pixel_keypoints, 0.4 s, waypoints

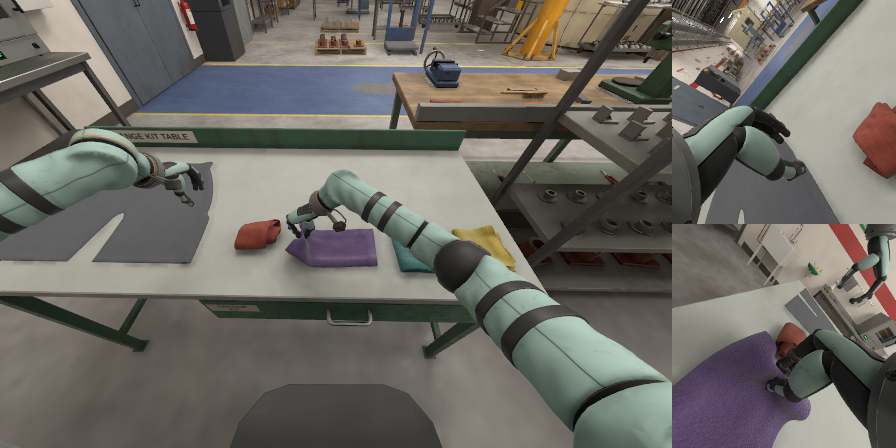R -103 32 625, -12 65 75, -99 -8 -9, 4, tips 13 21 104, 18 37 104, 4 38 105. L -346 -73 547, 0 59 81, 0 81 -59, 39, tips 12 -13 104, 18 -65 105, 3 -65 105. Base. Head 0 42. Camera 752, 0 -65 -76

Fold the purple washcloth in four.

R471464483471512484464510484t505539481i496477485m501486492 L328392501353470497364440505t500500500m500500500 B500500500 E499500
